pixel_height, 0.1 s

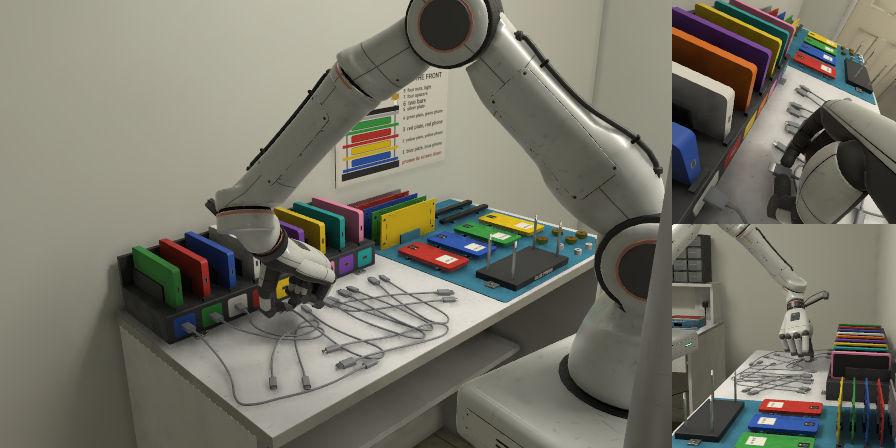R -101 549 1055, -18 97 17, 76 3 65, 2, tips 25 50 154, 26 82 157, 9 64 88, -14 61 79, -31 59 72. Base. Camera 572, -1 34 94, 100 2 0

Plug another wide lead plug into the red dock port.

R278308020500501500498t501507497i501493496m500500500r500500500l501500500 B500500500
